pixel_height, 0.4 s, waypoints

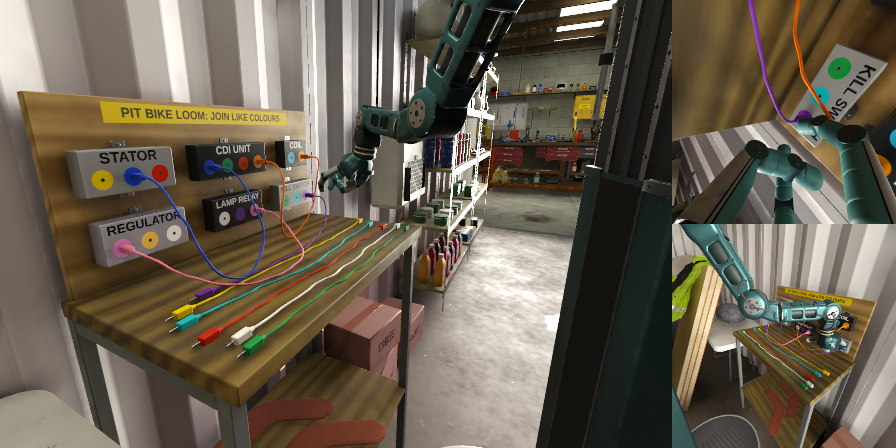R -21 170 994, -65 63 43, -53 -78 35, 36, tips 0 30 107, 23 13 150, -20 12 152. Base. Camera 267, 0 27 96, 100 2 0

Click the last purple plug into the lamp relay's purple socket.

R348196094500481498496t500500500i497498502m501500500 B500500500
